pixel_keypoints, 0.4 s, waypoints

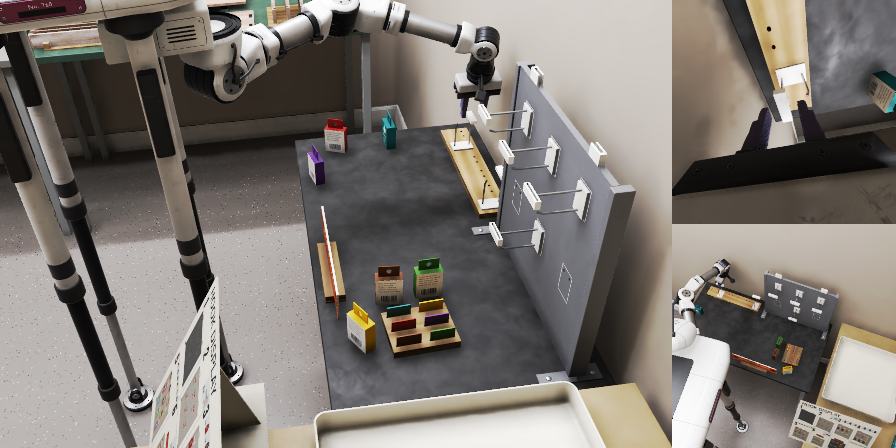R 363 -299 1833, 2 60 80, -99 11 -6, 38. Base. Camera 1769, -5 -78 -62

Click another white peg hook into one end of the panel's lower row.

R639291511644340511623343511 B501500500
